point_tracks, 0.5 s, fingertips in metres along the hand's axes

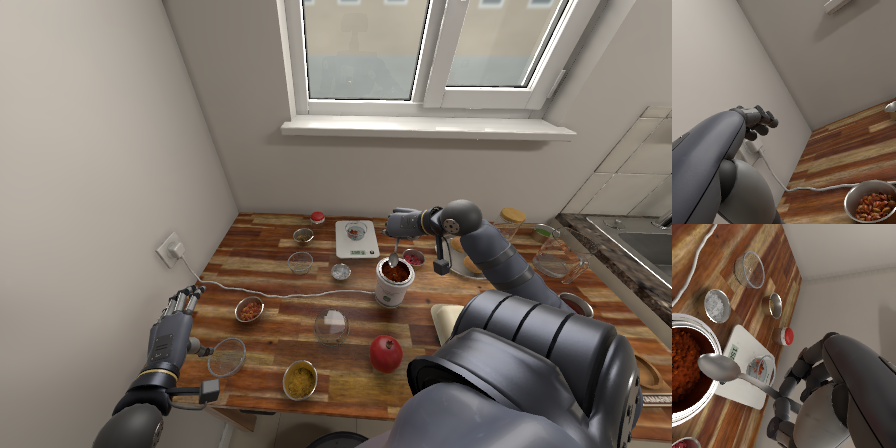R 180 35 653, 18 25 95, -96 -16 23, 0, tips 19 35 106, 19 53 108, 7 44 64, -10 43 57, -22 41 52. L -303 220 520, -2 14 99, 24 96 -13, 96, tips 15 23 117, 21 -117 117, 4 -117 118, -13 -118 115, -27 -112 97. Base. Head -37 41. Camera 681, 0 -75 -66
0: (400.9, 224.9, 0.539)
1: (400.5, 235.6, 0.650)
2: (393.4, 234.4, 0.655)
3 thumb: (0.019, 0.035, 0.106)
4 index: (0.019, 0.053, 0.108)
5 middle: (0.007, 0.044, 0.064)
6 ring: (-0.010, 0.043, 0.057)
7 little: (-0.022, 0.041, 0.052)
10: (167.3, 336.6, 0.402)
11: (208.5, 344.1, 0.513)
12: (200.3, 293.1, 0.528)
13 thumb: (0.015, 0.023, 0.117)
14 index: (0.021, -0.117, 0.117)
15 middle: (0.004, -0.117, 0.118)
16 ring: (-0.013, -0.118, 0.115)
17 little: (-0.027, -0.112, 0.097)
base: (0.000, 0.000, 0.000)
head: (-0.640, 0.717)

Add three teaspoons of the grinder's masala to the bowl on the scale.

0: (396.1, 235.9, 0.561)
1: (396.1, 243.2, 0.674)
2: (389.3, 242.1, 0.678)
3 thumb: (0.018, 0.039, 0.104)
4 index: (0.020, 0.049, 0.105)
10: (167.3, 336.7, 0.402)
11: (208.5, 344.2, 0.513)
12: (200.3, 293.1, 0.528)
17 little: (-0.028, -0.114, 0.095)
